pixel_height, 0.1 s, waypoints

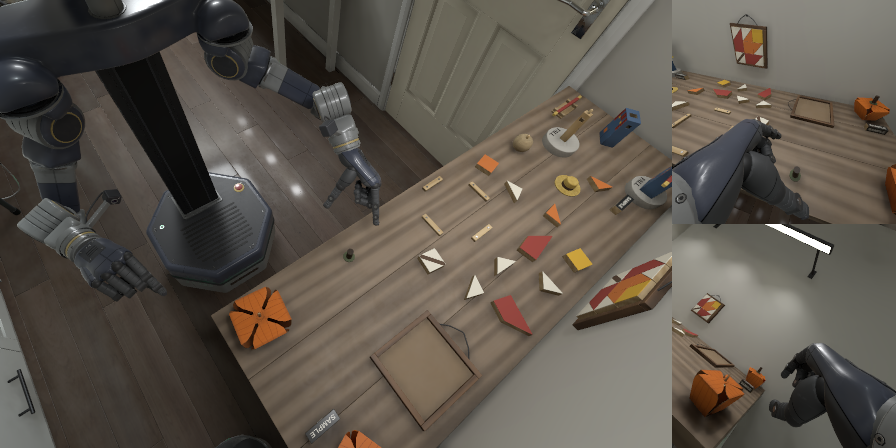R -275 637 193, 68 60 -42, 51 -80 -32, 22, tips 15 21 125, 15 73 126, 6 44 74, -10 40 66, -21 39 59. L 91 666 388, -22 76 -61, -94 0 34, 70, tips 15 11 123, 15 -105 124, 6 -43 75, -10 -40 66, -22 -38 60. Base. Camera 802, 7 88 47, 100 -8 0

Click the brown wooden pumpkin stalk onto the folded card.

R156287165500500500499t500500500i500500500m500500500l500500500 L354228088500501500478t500485501i500515502m500500500r500500500l499500500 B500500500
